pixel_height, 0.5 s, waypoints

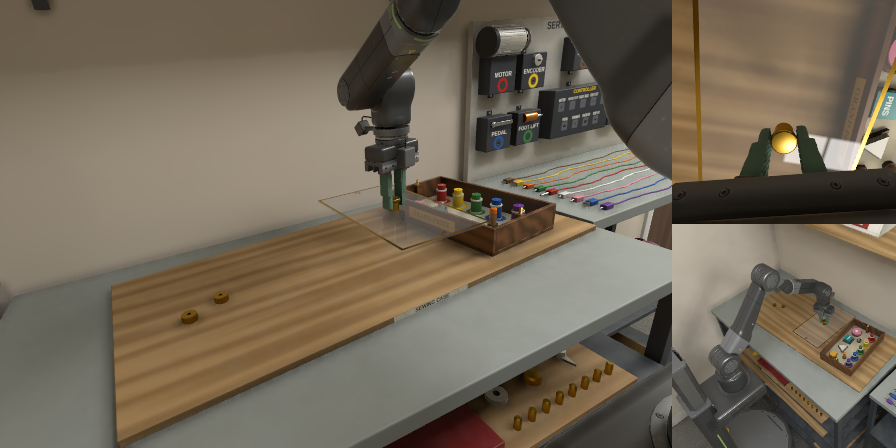R 96 268 758, 0 100 0, 75 0 67, 27. Base. Camera 381, -3 38 93, 100 9 0

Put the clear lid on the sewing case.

R461171133500492500494 B500500500
